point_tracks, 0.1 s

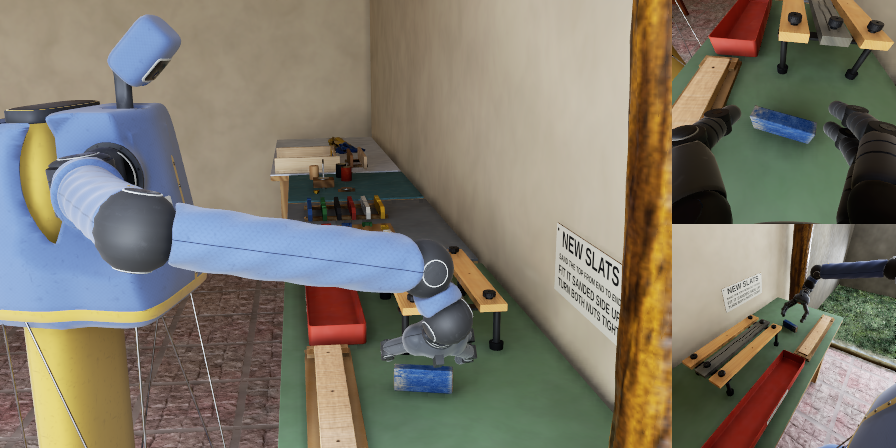R 167 242 1413, -2 35 94, 100 -5 5, 114, tips 0 -69 177, 15 68 178, -15 67 178. Base. Camera 650, -3 -97 -23
0: (433.2, 338.1, 1.300)
1: (388.6, 353.5, 1.410)
2: (459.0, 349.1, 1.416)
3: (0.000, -0.069, 0.177)
4: (0.015, 0.068, 0.178)
5: (-0.015, 0.067, 0.178)
base: (0.000, 0.000, 0.000)

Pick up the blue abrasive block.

0: (443.3, 321.7, 1.316)
1: (394.8, 352.1, 1.400)
2: (452.2, 343.1, 1.432)
3: (0.000, -0.061, 0.177)
4: (0.015, 0.057, 0.178)
5: (-0.015, 0.055, 0.178)
